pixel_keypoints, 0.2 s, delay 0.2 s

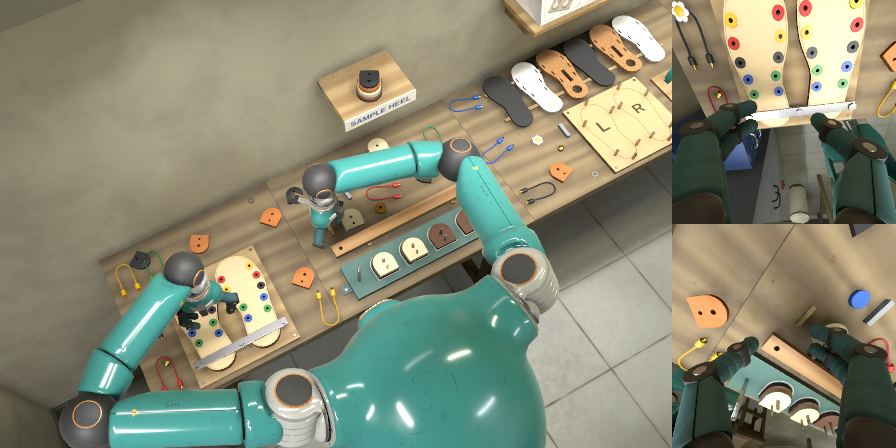R -19 16 1582, 6 45 89, 34 -85 40, 56, tips 0 -37 146, 12 36 146, -12 36 147. L -265 194 1422, 6 46 88, 95 -29 9, 59, tips 0 39 146, 12 -37 147, -12 -38 147. Base. Camera 1475, -6 -47 -88

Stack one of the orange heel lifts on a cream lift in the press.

R487473500486527501496490499t500501500i500500500m500500500 L363602500392626500359641500t500500500i500500500m500500500 B501559500
